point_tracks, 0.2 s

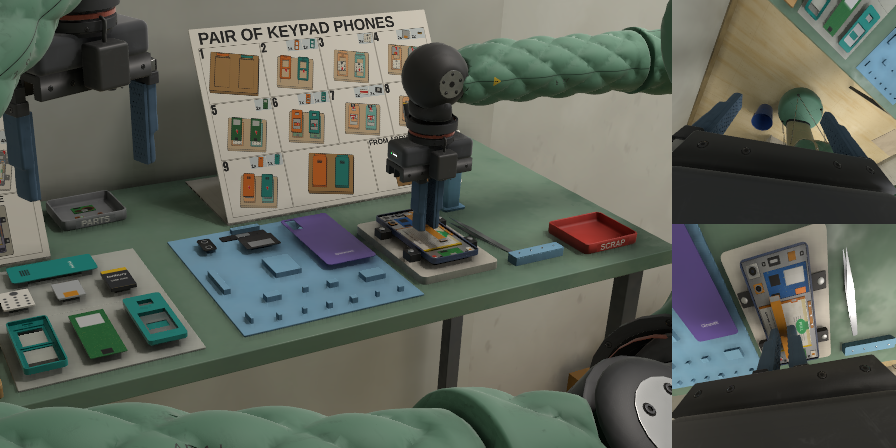R 126 -6 1378, -2 91 41, 89 -17 42, 11. L -212 -50 838, -2 91 41, 64 -30 71, 110. Camera 604, 3 -91 -41
0: (429.9, 138.4, 1.328)
1: (415.2, 220.9, 1.371)
2: (434.1, 217.1, 1.384)
10: (76.3, 25.4, 0.789)
11: (146.9, 146.4, 0.884)
12: (22.1, 185.4, 0.792)

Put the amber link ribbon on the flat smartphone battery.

0: (430.4, 142.8, 1.331)
1: (416.8, 224.8, 1.375)
2: (434.1, 221.3, 1.387)
10: (76.2, 25.7, 0.789)
11: (146.7, 146.6, 0.884)
12: (21.9, 185.5, 0.792)
